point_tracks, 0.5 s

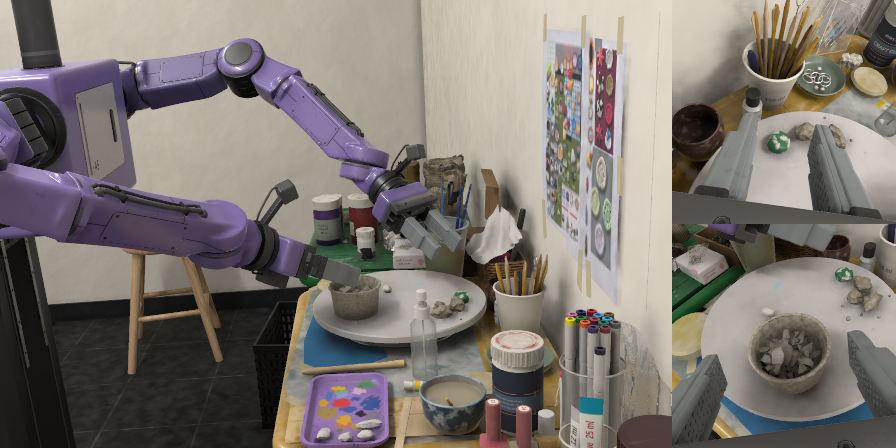R -12 67 1124, 71 26 66, 64 17 -75, 94. L 170 34 1194, 58 65 -49, -76 23 -60, 40. Camera 503, -8 -96 -28
0: (266.1, 248.8, 1.045)
1: (304.2, 259.9, 1.167)
2: (352.1, 276.0, 1.081)
10: (394.9, 196.5, 1.253)
11: (428.7, 248.8, 1.176)
12: (454.3, 239.3, 1.213)

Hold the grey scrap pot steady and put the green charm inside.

0: (274.4, 258.5, 1.055)
1: (311.3, 268.5, 1.177)
2: (359.4, 285.1, 1.091)
10: (398.1, 203.8, 1.251)
11: (431.6, 257.2, 1.175)
12: (457.4, 247.3, 1.211)
